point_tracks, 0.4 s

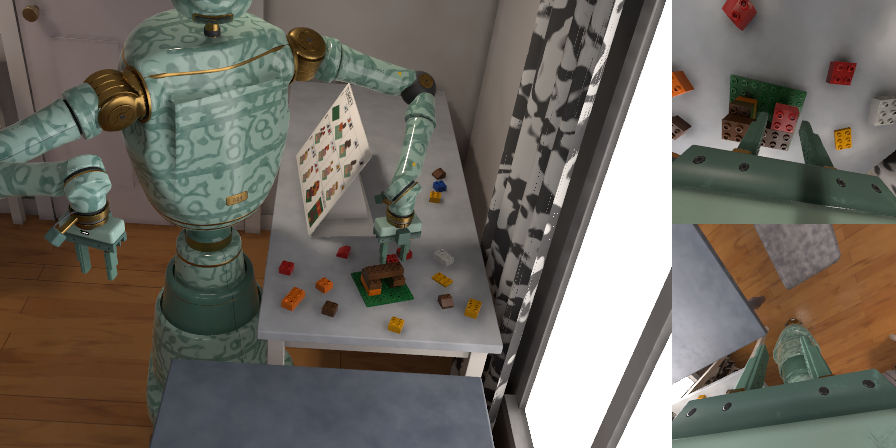R -456 87 1425, -7 80 60, -96 -23 19, 45. L 146 86 1898, -8 79 60, 95 -12 28, 44. Base. Camera 1265, 7 -80 -60
0: (89.9, 218.3, 1.353)
1: (113.1, 272.3, 1.419)
2: (82.6, 264.2, 1.431)
10: (397.9, 219.3, 1.826)
11: (403.5, 254.9, 1.907)
12: (380.1, 258.4, 1.889)
base: (0.000, 0.000, 0.000)

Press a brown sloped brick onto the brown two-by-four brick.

0: (89.8, 218.3, 1.353)
1: (113.0, 272.3, 1.419)
2: (82.6, 264.1, 1.431)
10: (421.5, 212.9, 1.812)
11: (428.5, 248.7, 1.895)
12: (400.4, 252.8, 1.873)
